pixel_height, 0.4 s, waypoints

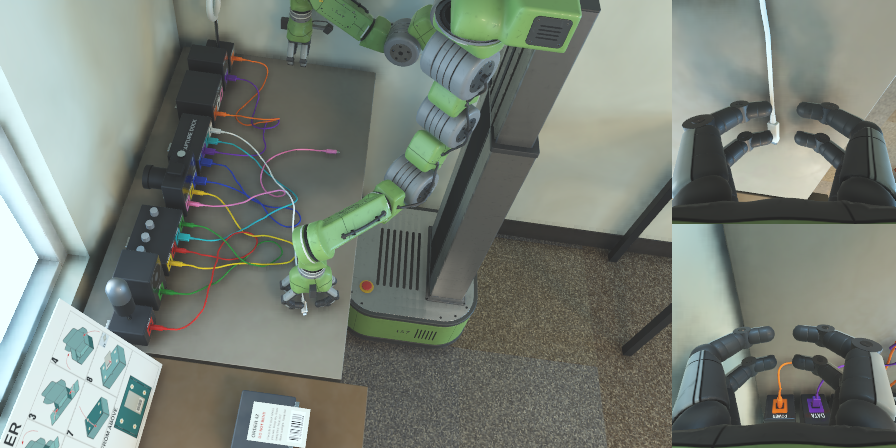R -10 1262 1431, 0 100 0, -12 0 -99, 17, tips 18 -17 131, 18 17 130, -18 17 131, -18 -16 131. L 38 1330 689, 0 100 1, 99 0 13, 23, tips 19 20 130, 18 -20 131, -18 -20 131, -18 20 131. Base. Camera 1337, 6 82 56, 100 -8 0

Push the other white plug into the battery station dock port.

R298058075500500500501t500500500i500500500m500499500r500499499 L308299006500500500501t500500501i500500500m500500500r500500500 B500500500
